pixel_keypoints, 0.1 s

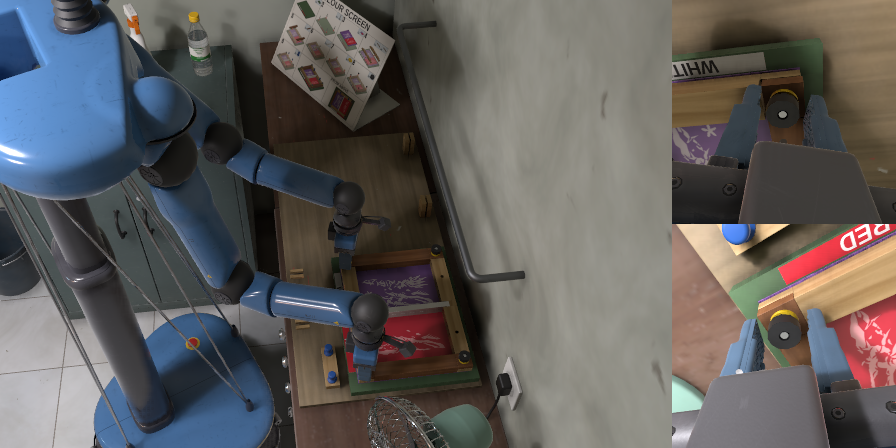R 67 318 1643, 0 63 77, 17 -76 62, 38. L 27 83 1836, -1 64 77, 18 -76 63, 37. Base. Camera 1547, 0 -63 -77

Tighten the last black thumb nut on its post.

R531670500527728500531694500 L511503500512533501508564499 B500500500
